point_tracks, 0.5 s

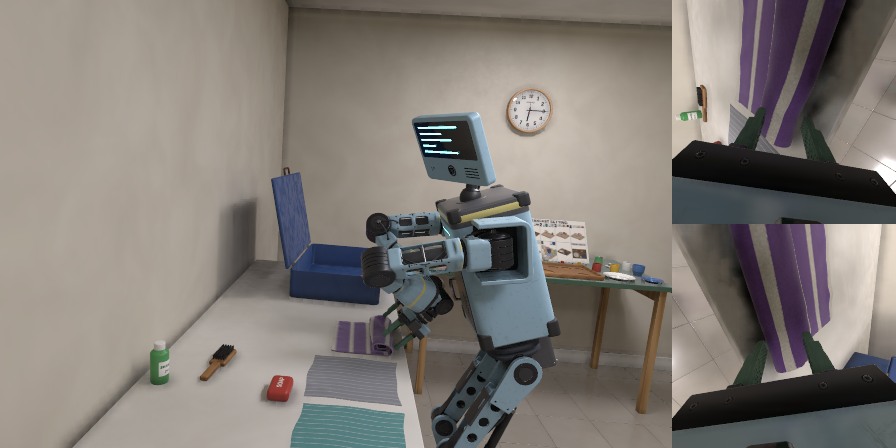R 205 360 1776, -74 65 16, -67 -74 -6, 50. L 188 389 1604, -74 65 15, 67 74 7, 50. Base. Camera 662, 6 -99 -16
0: (414.7, 299.4, 1.757)
1: (396.2, 326.5, 1.778)
2: (383.8, 312.8, 1.774)
10: (418.3, 316.3, 1.586)
11: (397.7, 346.0, 1.606)
12: (384.0, 330.9, 1.601)
base: (0.000, 0.000, 0.000)

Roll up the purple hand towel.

0: (412.2, 300.0, 1.758)
1: (393.5, 326.8, 1.780)
2: (381.2, 313.0, 1.775)
10: (415.5, 316.6, 1.587)
11: (394.8, 346.2, 1.607)
12: (381.2, 331.1, 1.602)
